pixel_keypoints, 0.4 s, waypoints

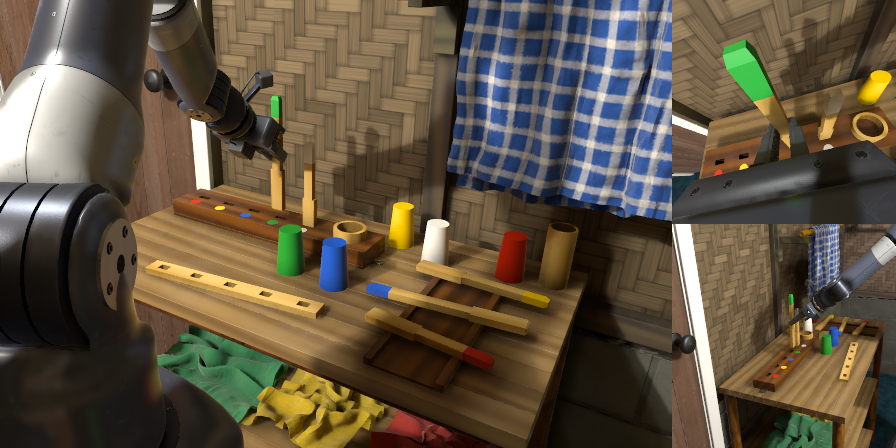R -112 -129 1035, 39 30 87, 86 22 -46, 16. Base. Camera 466, 2 -92 -40

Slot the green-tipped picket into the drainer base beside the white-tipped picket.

R407358510434398507447402510 B500500500
